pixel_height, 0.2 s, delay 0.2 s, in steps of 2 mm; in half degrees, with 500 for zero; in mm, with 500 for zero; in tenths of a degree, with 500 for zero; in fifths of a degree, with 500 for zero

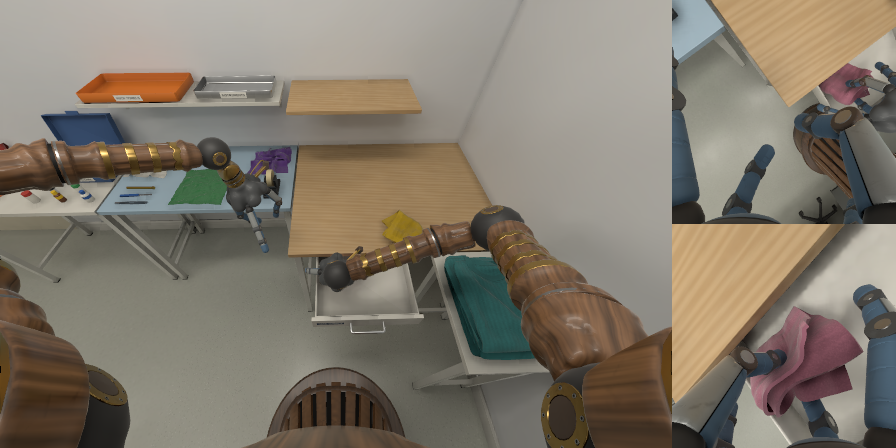R 4 890 453, 0 87 49, -1 49 -87, 8, tips 0 -9 178, 116 0 177, 0 19 180, -115 0 177. L -242 670 549, 26 97 5, 94 -26 20, 44, tips 0 32 179, 146 0 158, 0 -32 179, -146 0 157. Base. Head 0 52. Camera 1659, 0 79 61, 100 0 0

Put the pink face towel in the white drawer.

R336272380494500500492t500526481i499500499m500459470r499500500 L265216495500500500501t500500500i501500500m500500500r501500500 E500500
